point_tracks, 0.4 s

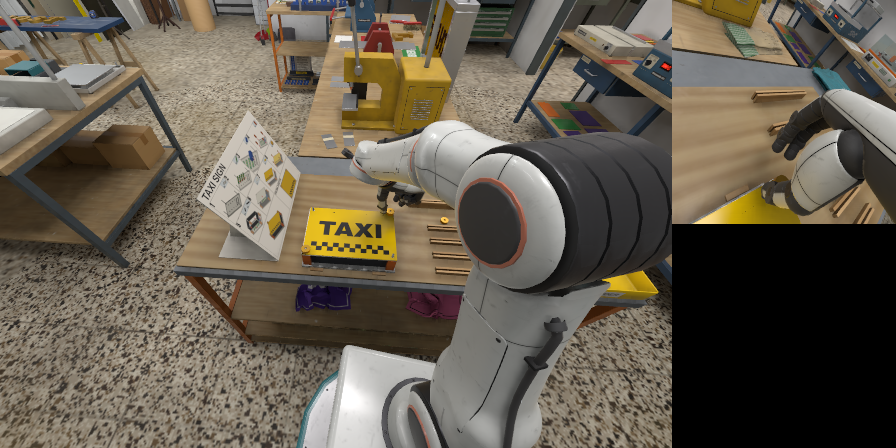R 184 -66 833, 3 58 82, 81 -49 32, 43, tips 22 30 178, 34 94 178, 9 95 178, -14 57 94, -30 55 85. Base. Head 11 51. Camera 708, 0 -63 -78
0: (398.4, 175.4, 0.735)
1: (384.7, 207.1, 0.823)
2: (399.3, 198.0, 0.843)
3: (0.022, 0.030, 0.178)
4: (0.034, 0.094, 0.178)
5: (0.009, 0.095, 0.178)
6: (-0.014, 0.057, 0.094)
7: (-0.030, 0.055, 0.085)
base: (0.000, 0.000, 0.000)
head: (0.200, 0.887)

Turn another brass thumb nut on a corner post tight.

0: (405.9, 174.8, 0.738)
1: (393.5, 205.1, 0.829)
2: (404.1, 198.4, 0.844)
3: (0.021, 0.047, 0.175)
5: (0.009, 0.094, 0.178)
6: (-0.014, 0.057, 0.093)
